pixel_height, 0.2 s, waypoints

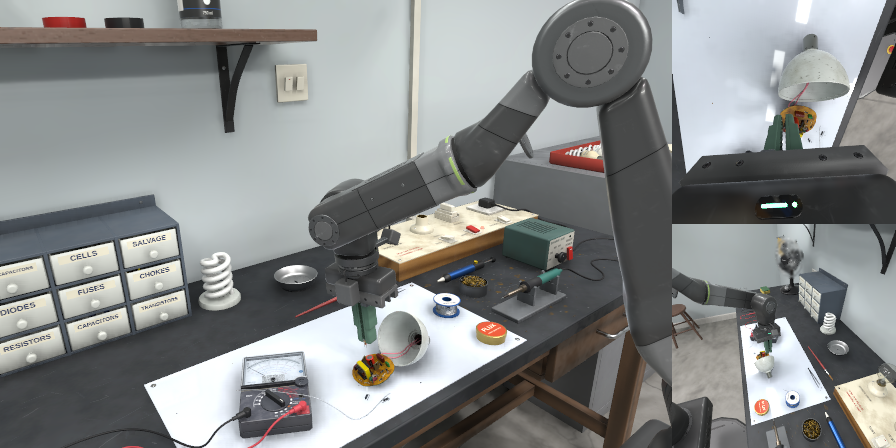R 40 441 697, 11 99 0, 77 -8 -63, 4. Camera 500, -1 33 94, 100 3 0

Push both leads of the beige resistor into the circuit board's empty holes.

R366333058500500500496
